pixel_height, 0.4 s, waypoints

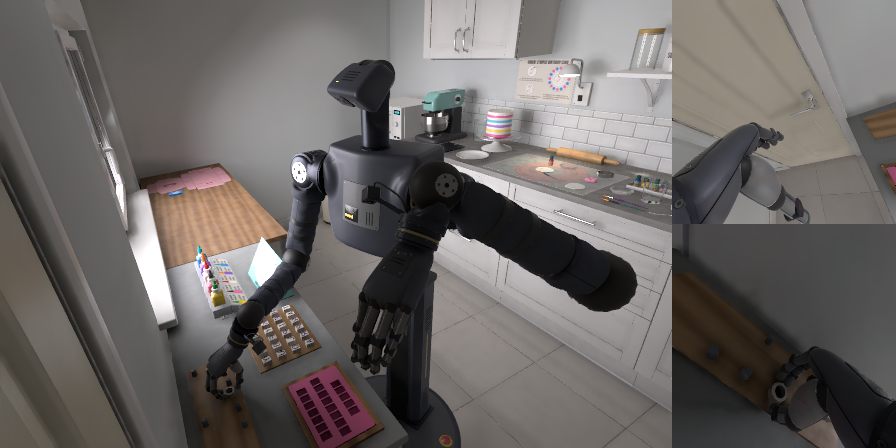R -355 835 730, 0 100 0, -85 0 -52, 32, tips 15 23 124, 23 71 125, 6 68 126, -10 40 66, -21 39 60. L 44 386 424, 0 100 0, 67 0 74, 96, tips 15 12 123, 21 -106 124, 4 -106 125, -13 -107 122, -28 -104 102. Base. Camera 860, -3 44 90, 100 7 0

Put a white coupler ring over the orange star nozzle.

R228389022500500500488t500504500i500494500m500494500r500500500l500500500 L384331474 B500500500
